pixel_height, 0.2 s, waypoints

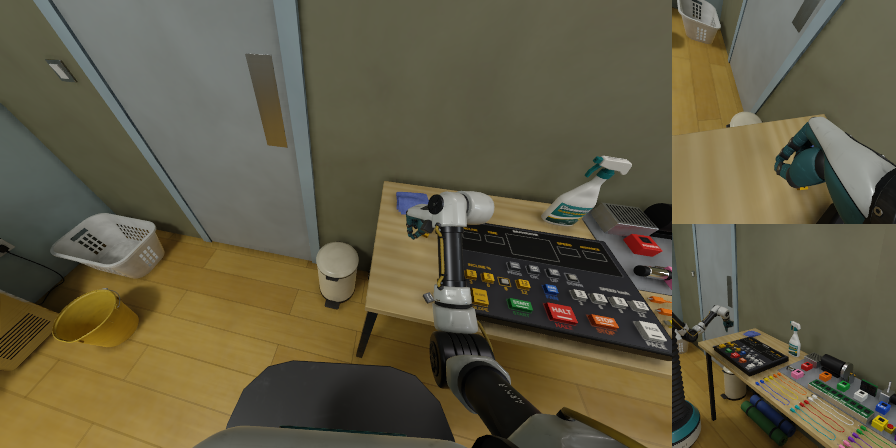R 237 558 454, -1 100 0, -49 0 87, 0, tips 15 39 124, 17 50 125, 6 44 68, -10 41 61, -21 40 55. Base. Camera 649, 0 75 67, 100 0 0

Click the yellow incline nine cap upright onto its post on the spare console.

R412233090500506500501t500500499i500501500m500500501r499500500l500500500 B500500500
